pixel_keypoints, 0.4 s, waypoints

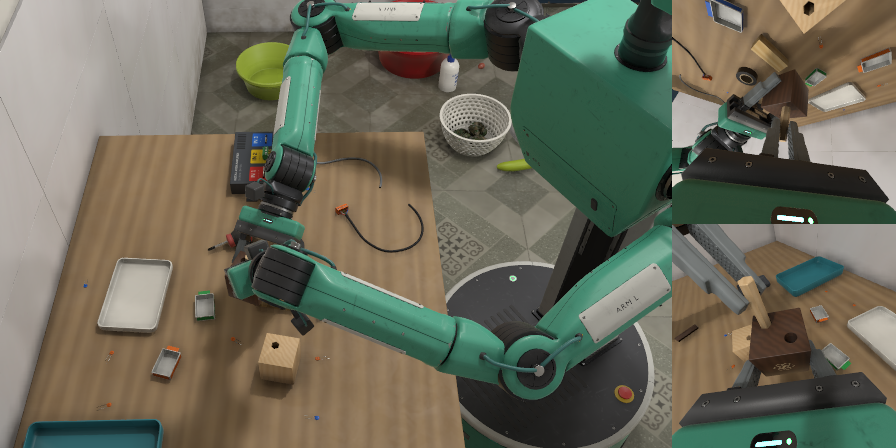R -148 99 1302, -32 94 -9, -92 -28 26, 60. L -138 70 1217, -31 -1 95, -89 36 -29, 13. Base. Camera 1174, 0 -64 -77

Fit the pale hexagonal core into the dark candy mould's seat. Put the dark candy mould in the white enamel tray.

R438486500433590501399573499 L432575506411570507422563504 B500500500
